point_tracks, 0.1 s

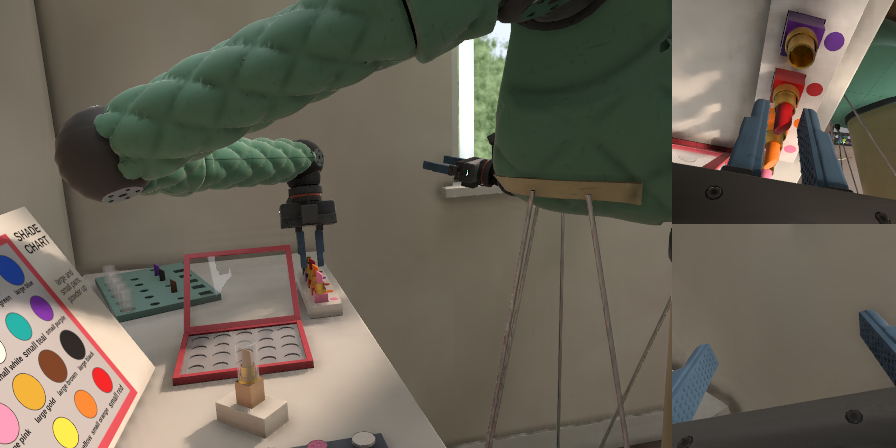R 270 -162 1443, -80 -25 54, 59 -21 78, 110. L -48 77 1114, 10 99 -6, 98 -9 17, 23. Base. Camera 1155, -5 -98 -20
0: (480.5, 170.3, 1.378)
1: (426.0, 164.6, 1.392)
2: (448.0, 158.7, 1.494)
10: (305.5, 202.2, 1.121)
11: (321.7, 259.5, 1.118)
12: (300.6, 261.7, 1.111)
base: (0.000, 0.000, 0.000)

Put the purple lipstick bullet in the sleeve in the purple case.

0: (480.6, 170.3, 1.377)
1: (426.1, 164.6, 1.392)
2: (448.1, 158.7, 1.493)
10: (305.2, 197.0, 1.118)
11: (321.3, 254.6, 1.115)
12: (300.2, 256.7, 1.108)
